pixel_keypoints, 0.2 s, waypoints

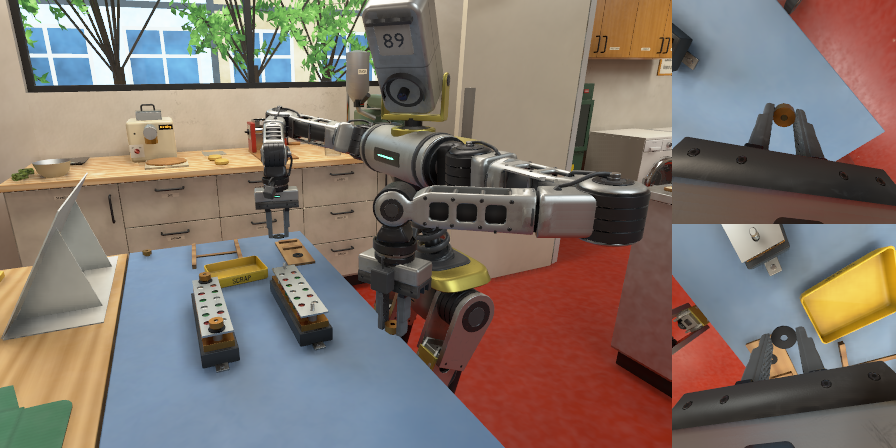R -154 23 1191, 1 95 32, -99 6 -16, 31. L 95 168 747, 1 95 31, 78 19 -60, 25. Base. Camera 513, -1 -95 -31

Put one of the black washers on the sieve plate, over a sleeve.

R442453456452520455435521459 L557549500560650510550644490
